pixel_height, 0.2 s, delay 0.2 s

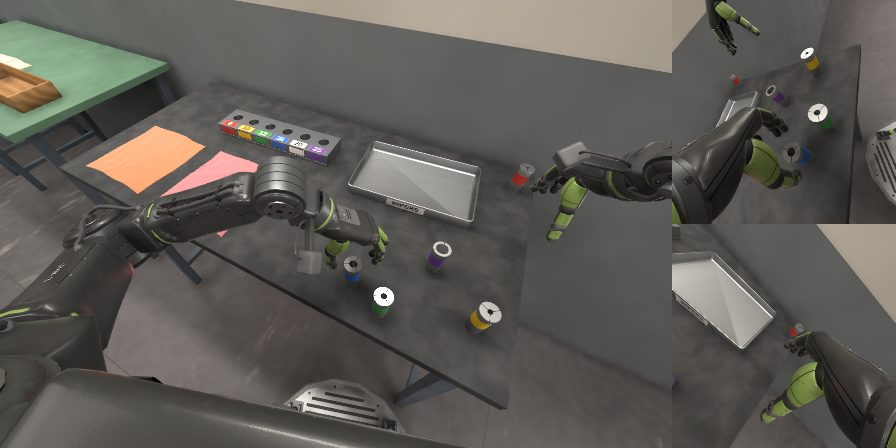R 378 365 317, 1 100 1, 25 -1 97, 96, tips 15 -12 123, 21 106 124, 4 106 125, -13 107 122, -28 104 102. L 33 439 257, 0 100 1, -98 0 -22, 64, tips 15 -8 124, 24 -87 126, 6 -86 125, -10 -40 66, -21 -39 60. Base. Head 10 52. Camera 542, 0 79 61, 100 0 0

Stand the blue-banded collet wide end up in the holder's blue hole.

R545209177 L352266072500500500475t500486500i500514500m500515500r500500501l500499500
